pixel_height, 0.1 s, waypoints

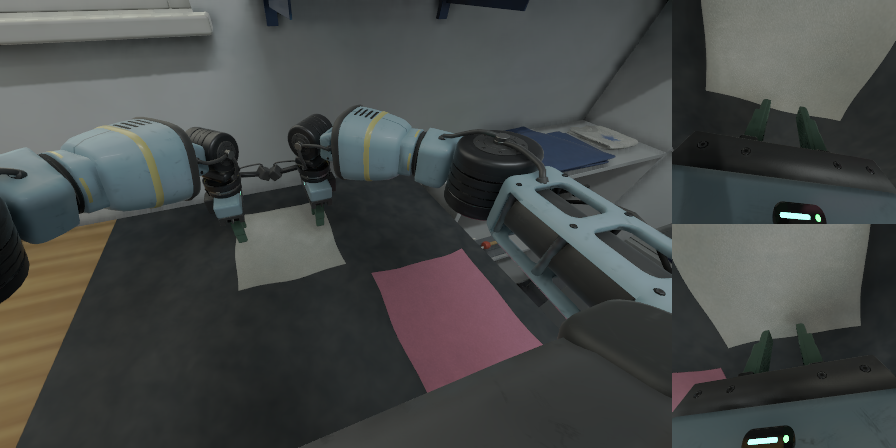R -47 425 453, 0 100 -1, -31 1 95, 34. L -225 423 399, -1 100 -1, 31 -1 -95, 37. Base. Head -18 45. Camera 486, 0 71 70, 100 0 0

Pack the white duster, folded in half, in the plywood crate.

R317216057500500501500 L241231058500500500500 E498499
